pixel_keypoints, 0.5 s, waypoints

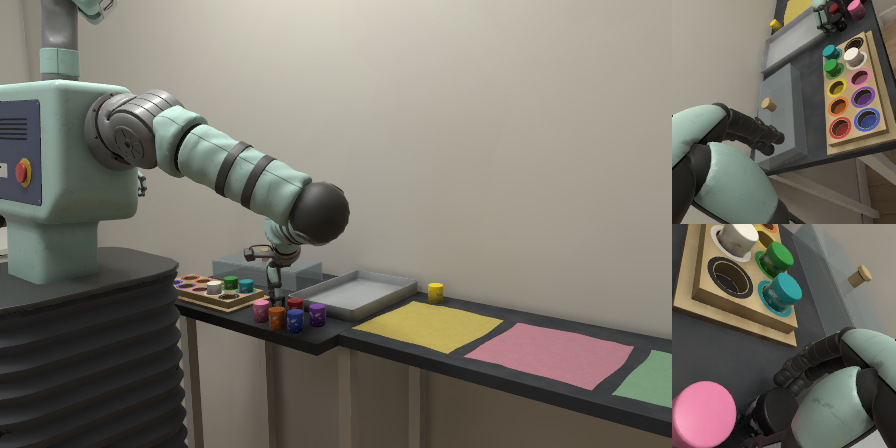R -127 160 1329, 2 98 18, -25 -17 95, 45, tips 13 10 105, 17 68 106, 3 68 105. L -536 -78 1560, 2 98 19, -99 0 10, 81, tips 13 10 103, 18 -89 104, 3 -90 105. Base. Camera 429, -2 -98 -18

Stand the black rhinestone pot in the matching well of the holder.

R438528500441615506439606494t500509499i500490499m500491500 L282380500
